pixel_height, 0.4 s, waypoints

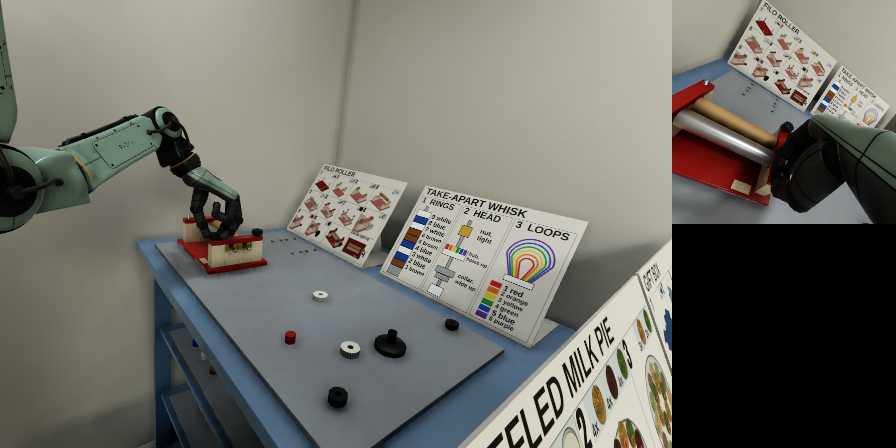R -263 256 781, 0 100 0, 87 0 49, 15, tips 19 36 147, 31 69 149, 7 72 149, -13 51 68. Base. Camera 370, 3 25 97, 99 -13 0

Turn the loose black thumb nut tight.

R215231113499532501485t506524492i497488495m500485493r500500499 B500500500
